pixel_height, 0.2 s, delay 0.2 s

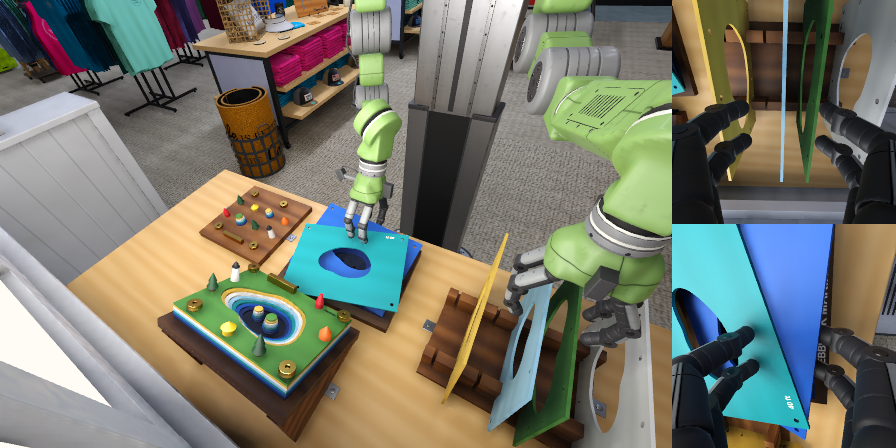R 18 538 506, -14 97 -22, 53 26 81, 49, tips 18 -34 146, 18 31 145, -18 29 145, -18 -33 146. L 250 389 196, 0 100 0, 84 0 -54, 64, tips 18 40 146, 18 -40 146, -18 -40 147, -18 40 146. Base. Camera 622, -7 71 70, 100 10 0

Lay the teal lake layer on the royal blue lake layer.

R365230073490500507504t500500500i500503501m500501501r500503500 L553309233500500500501t500500500i500500500m500500500r500500500 B500500500
